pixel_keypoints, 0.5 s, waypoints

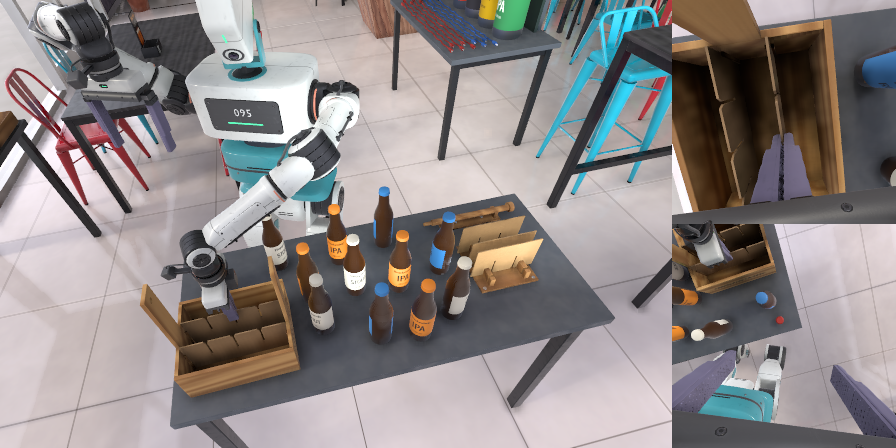R -445 -188 883, 7 68 73, -97 -11 20, 128. L -258 225 953, 7 68 73, -23 -70 67, 2. Base. Camera 936, -7 -68 -73

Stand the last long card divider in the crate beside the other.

R283306500 L383593504396623509398643498 B500500500
